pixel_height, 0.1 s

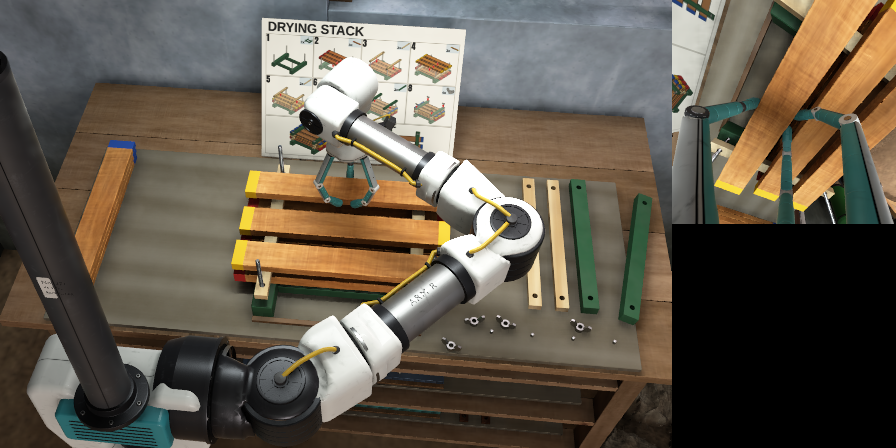R 8 1185 935, -1 100 0, -10 0 -99, 45, tips 0 -46 199, 12 15 196, -14 15 197. Base. Camera 1302, -1 81 59, 100 1 0

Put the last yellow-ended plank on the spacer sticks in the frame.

R347197115501499501485t500542489i502473496m498473496 B500500500
